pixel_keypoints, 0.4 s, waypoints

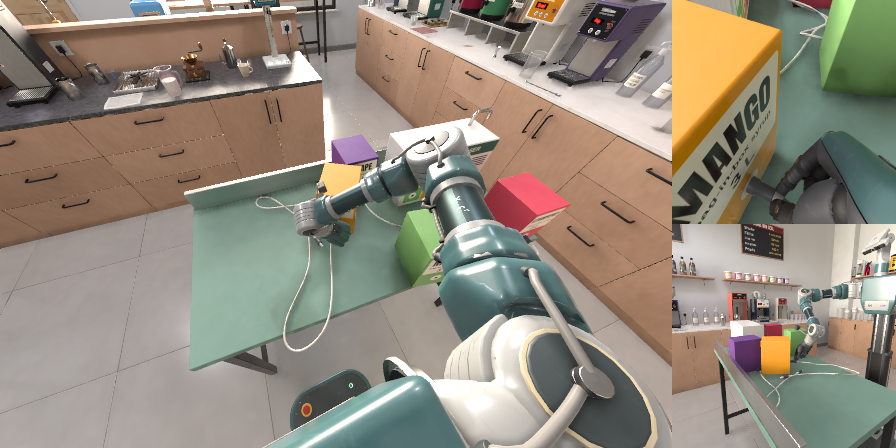R -7 25 778, -21 15 97, 96 21 17, 0, tips 15 42 123, 16 59 126, 7 45 63, -10 43 56, -22 42 51. Base. Camera 690, 0 -61 -80

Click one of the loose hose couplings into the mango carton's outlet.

R505503500494509500500511500t505531482i508465480m500500500r500500501l501499500 B499500500
